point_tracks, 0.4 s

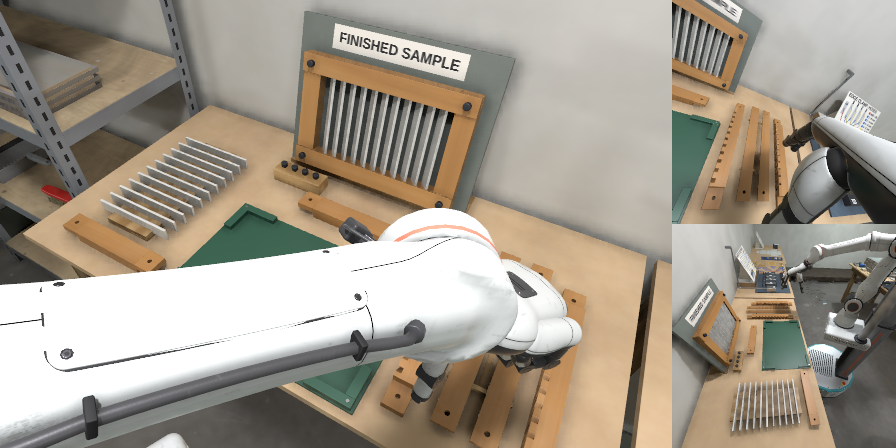R 167 154 556, 0 70 71, 82 -41 40, 136, tips 21 -16 175, 33 146 178, 9 149 178, -14 57 95, -31 55 86. Base. Camera 736, 0 -70 -71
0: (497.5, 291.5, 0.470)
1: (424.9, 385.6, 0.525)
2: (515.6, 318.6, 0.587)
3: (0.021, -0.016, 0.175)
4: (0.033, 0.146, 0.178)
5: (0.009, 0.149, 0.178)
6: (-0.014, 0.057, 0.095)
7: (-0.031, 0.055, 0.086)
base: (0.000, 0.000, 0.000)

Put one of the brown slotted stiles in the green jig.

0: (518.2, 290.2, 0.483)
1: (446.8, 369.5, 0.549)
2: (531.8, 327.7, 0.589)
3: (0.022, 0.002, 0.177)
4: (0.034, 0.134, 0.178)
5: (0.009, 0.130, 0.178)
6: (-0.015, 0.057, 0.094)
7: (-0.030, 0.056, 0.084)
